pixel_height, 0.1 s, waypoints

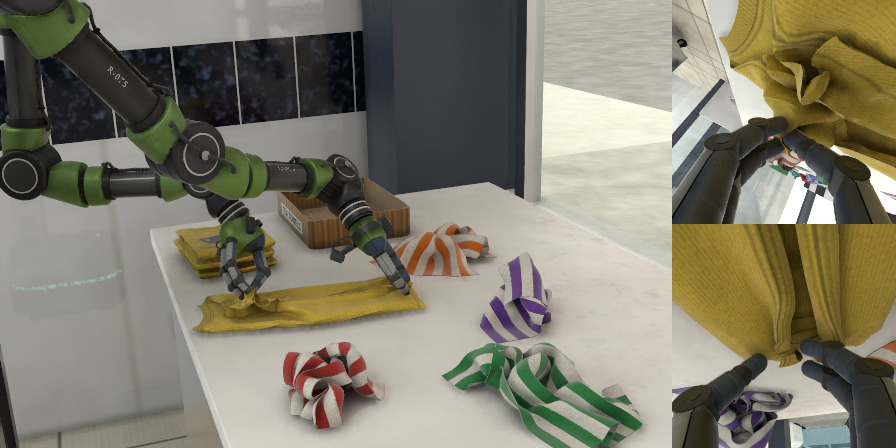R 93 608 1517, 50 87 6, -10 -1 100, 30, tips 0 -24 145, 12 23 146, -12 23 146. L -194 581 1456, 10 64 -76, 82 38 42, 0, tips 0 7 146, 12 -5 147, -12 -5 147. Base. Camera 644, -2 30 95, 100 5 0

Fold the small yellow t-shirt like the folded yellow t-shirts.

R399279043500501500501t500500500i500500500m500500500 L246288062499499501500t500474485i500519490m500521489 B500500500
